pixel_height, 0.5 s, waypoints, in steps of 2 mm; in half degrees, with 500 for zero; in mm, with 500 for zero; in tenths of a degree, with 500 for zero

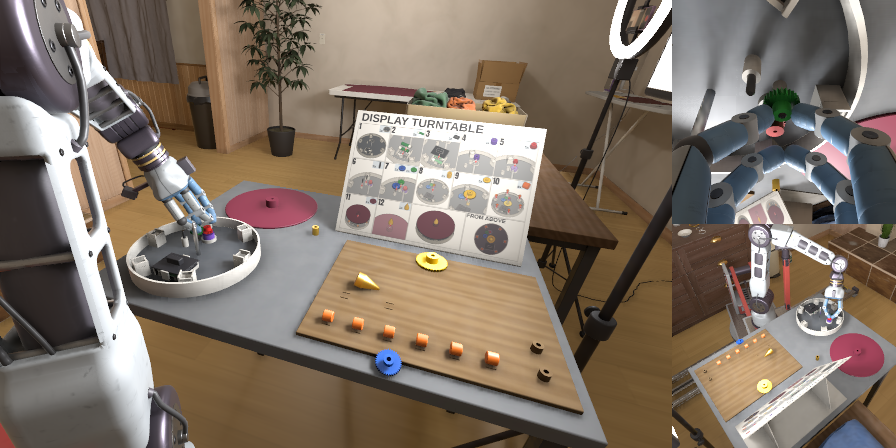R -272 351 641, 40 90 19, -30 -6 95, 12, tips 18 -14 147, 18 13 147, -18 7 146, -18 -7 146. Base. Camera 1168, 2 48 88, 100 -5 0

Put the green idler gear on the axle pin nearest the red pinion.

R201210421501501500510t500493500i500506500m500509500r500492500 B500500500
